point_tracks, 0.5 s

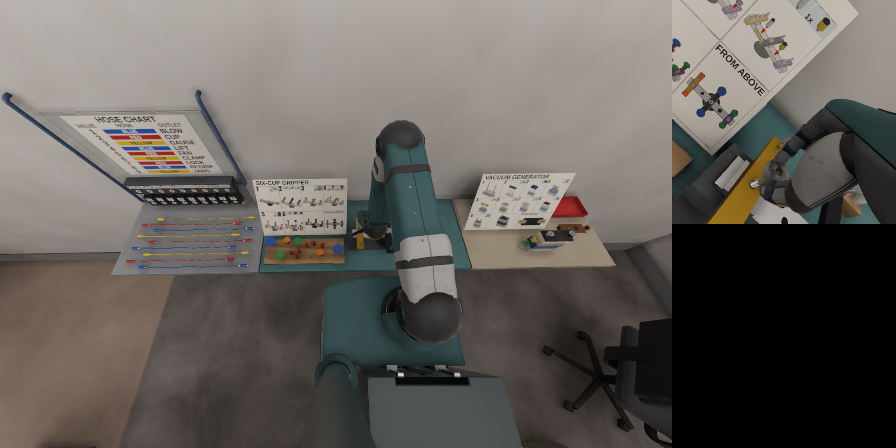R 113 14 1024, 0 47 88, -11 -88 47, 11, tips 15 28 124, 15 65 126, 7 45 67. Head 0 62. Camera 1037, 0 -47 -88
0: (362.5, 212.6, 0.918)
1: (360.2, 229.1, 1.016)
2: (359.1, 223.0, 1.031)
3: (0.015, 0.028, 0.124)
4: (0.015, 0.065, 0.126)
5: (0.007, 0.045, 0.067)
head: (0.001, 1.083)

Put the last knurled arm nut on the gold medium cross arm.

0: (362.1, 216.1, 0.943)
1: (359.6, 230.7, 1.044)
2: (358.9, 226.9, 1.053)
3: (0.015, 0.033, 0.123)
4: (0.016, 0.059, 0.124)
